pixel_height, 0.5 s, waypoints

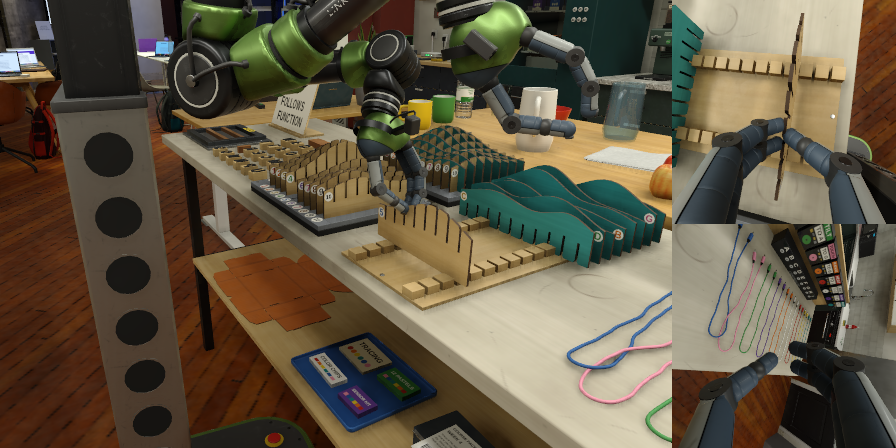R 245 95 551, 74 59 -32, 54 -81 -23, 12, tips 0 -15 145, 12 14 147, -12 14 147. L 112 280 808, 34 91 -24, -82 16 -55, 0, tips 0 8 144, 12 -7 146, -12 -7 146. Base. Camera 381, 0 36 93, 100 1 0

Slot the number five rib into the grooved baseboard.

R572114286500500500501t500500500i500501500m500501500 L393150175499460499500t500475484i500520489m500520489 B500500500
